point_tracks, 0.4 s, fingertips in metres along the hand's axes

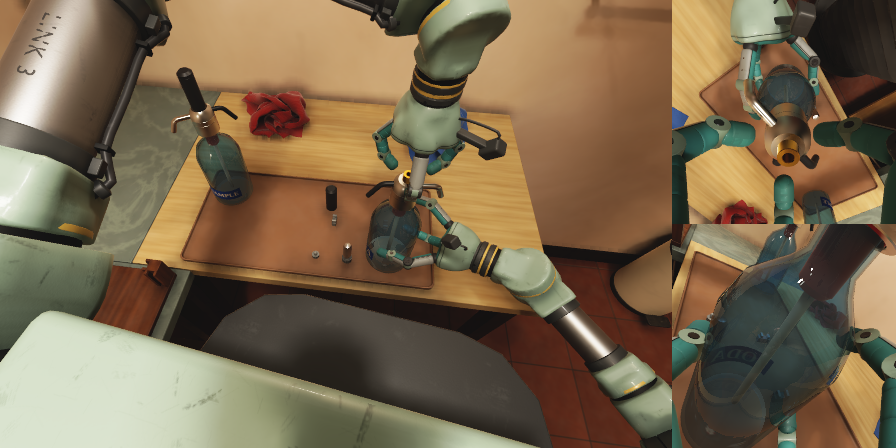R 130 4 648, -81 -35 47, 56 -70 44, 106, tips 0 -71 146, 50 28 148, -46 30 147. L 118 -74 507, 0 54 84, -18 83 -53, 53, tips 0 35 136, 29 -17 136, -30 -17 136. Base. Head 14 57. Camera 1470, 0 -54 -84
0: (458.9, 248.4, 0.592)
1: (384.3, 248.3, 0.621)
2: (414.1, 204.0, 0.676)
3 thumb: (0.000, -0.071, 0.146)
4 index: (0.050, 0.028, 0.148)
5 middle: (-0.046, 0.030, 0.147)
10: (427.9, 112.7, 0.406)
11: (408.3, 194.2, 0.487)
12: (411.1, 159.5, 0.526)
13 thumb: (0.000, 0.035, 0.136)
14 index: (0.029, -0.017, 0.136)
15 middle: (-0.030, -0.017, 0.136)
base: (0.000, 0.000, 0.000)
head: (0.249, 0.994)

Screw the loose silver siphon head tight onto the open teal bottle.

0: (457.8, 249.7, 0.595)
1: (385.5, 246.5, 0.626)
2: (411.6, 207.8, 0.676)
3 thumb: (0.001, -0.030, 0.145)
4 index: (0.025, 0.000, 0.141)
5 middle: (-0.040, 0.003, 0.145)
10: (426.2, 114.4, 0.405)
11: (428.8, 188.7, 0.494)
12: (388.8, 166.9, 0.518)
14 index: (0.030, -0.017, 0.136)
